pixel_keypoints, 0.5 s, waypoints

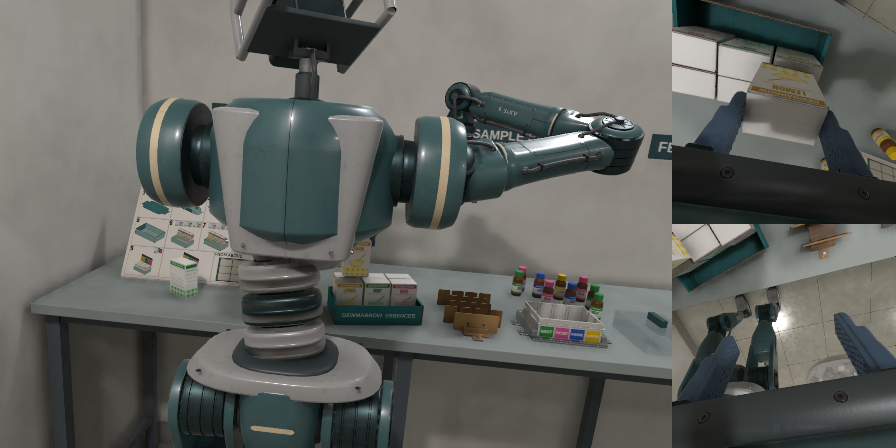R 255 -63 1025, -7 98 21, 99 9 -7, 90. L 53 42 1164, -6 98 20, -99 -3 -15, 66. Base. Camera 482, 7 -97 -21

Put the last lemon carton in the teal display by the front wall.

R620374500 L521461456501534457534534458 B500500500
